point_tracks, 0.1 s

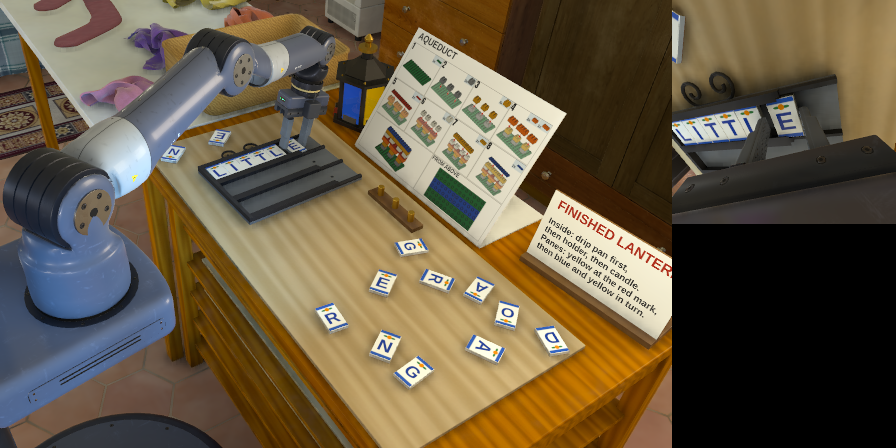R -96 -186 1536, -24 83 50, 75 -17 64, 41. Base. Camera 878, 6 -77 -64
0: (303.8, 91.1, 1.476)
1: (281.6, 141.9, 1.517)
2: (303.1, 139.4, 1.555)
base: (0.000, 0.000, 0.000)

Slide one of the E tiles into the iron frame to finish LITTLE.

0: (300.3, 91.3, 1.470)
1: (278.0, 142.2, 1.511)
2: (299.6, 139.7, 1.550)
